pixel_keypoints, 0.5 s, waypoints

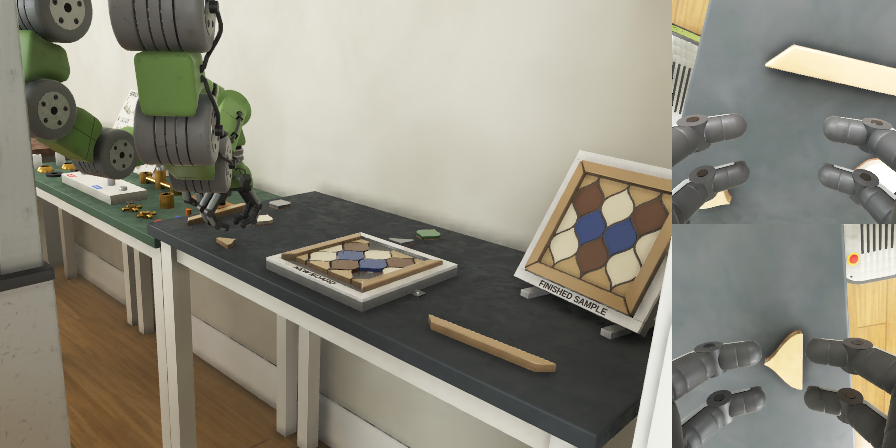R -230 10 1409, -2 96 28, -83 14 -55, 26, tips 18 -21 130, 18 21 130, -18 21 130, -18 -21 131. L -303 -46 1527, -3 96 28, 42 -24 88, 47, tips 18 31 131, 18 -31 131, -18 -31 131, -18 32 130. Base. Camera 463, 3 -96 -29

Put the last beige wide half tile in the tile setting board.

R389427508400504510378509507t500499499i500500500m500500500r500500499 L359389525367458523354466527t500500500i500500500m500500500r500500500 B500500500
